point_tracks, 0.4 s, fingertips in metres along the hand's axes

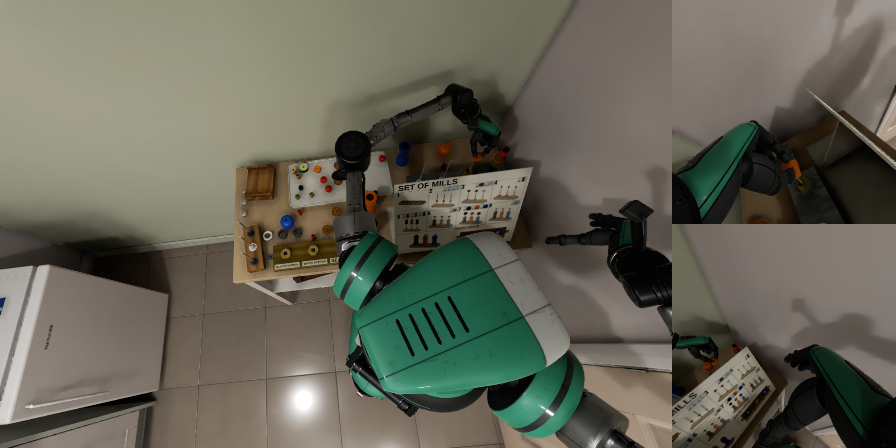R 488 12 628, -25 -10 96, 91 -37 19, 96, tips 15 -12 123, 21 106 124, 4 106 125, -13 107 122, -28 104 102. L 454 -225 970, 9 61 79, -100 6 7, 1, tips 15 -35 125, 16 -58 125, 6 -43 74, -10 -40 66, -21 -39 59. Base. Camera 1070, -9 -36 -93
0: (645.4, 237.2, 0.512)
1: (551.9, 239.7, 0.617)
2: (594.9, 218.4, 0.639)
3 thumb: (0.015, -0.012, 0.123)
4 index: (0.021, 0.106, 0.124)
5 middle: (0.004, 0.106, 0.125)
6 ring: (-0.013, 0.107, 0.122)
7 little: (-0.028, 0.104, 0.102)
10: (490.3, 118.4, 0.876)
11: (475.3, 152.1, 0.971)
12: (482.2, 151.5, 0.969)
13 thumb: (0.015, -0.035, 0.125)
14 index: (0.016, -0.058, 0.125)
15 middle: (0.006, -0.043, 0.074)
16 ring: (-0.010, -0.040, 0.066)
17 little: (-0.021, -0.039, 0.059)
base: (0.000, 0.000, 0.000)

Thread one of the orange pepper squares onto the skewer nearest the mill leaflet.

0: (645.4, 237.3, 0.512)
1: (551.9, 239.7, 0.617)
2: (594.9, 218.4, 0.639)
10: (489.2, 120.5, 0.884)
11: (474.5, 153.6, 0.979)
12: (481.3, 153.1, 0.977)
13 thumb: (0.015, -0.035, 0.124)
14 index: (0.016, -0.059, 0.125)
